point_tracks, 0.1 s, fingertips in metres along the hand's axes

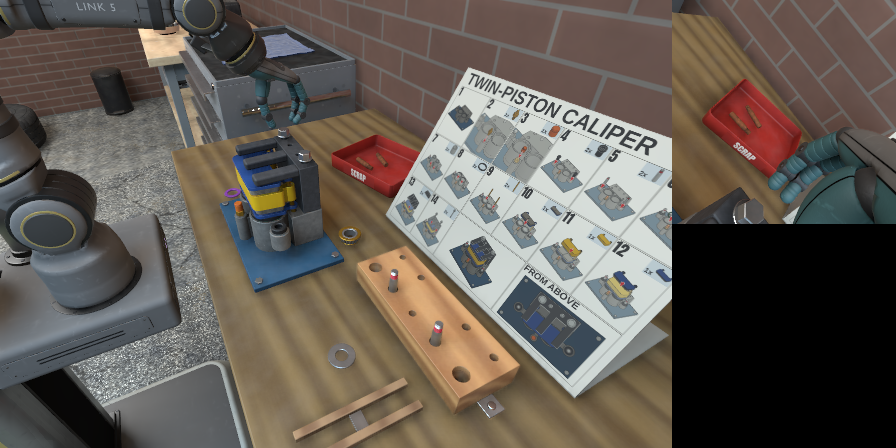R -92 -181 655, 3 79 62, 84 -35 42, 30, tips 12 18 104, 20 61 105, 5 61 105. Base. Camera 457, -3 -79 -62
0: (273.5, 43.8, 0.581)
1: (269.1, 122.0, 0.644)
2: (294.9, 115.1, 0.665)
3 thumb: (0.012, 0.018, 0.104)
4 index: (0.020, 0.061, 0.105)
5 middle: (0.005, 0.061, 0.105)
base: (0.000, 0.000, 0.000)

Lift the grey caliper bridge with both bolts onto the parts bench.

0: (279.5, 45.3, 0.557)
1: (273.3, 125.2, 0.624)
2: (302.2, 120.2, 0.637)
5 middle: (0.006, 0.061, 0.105)
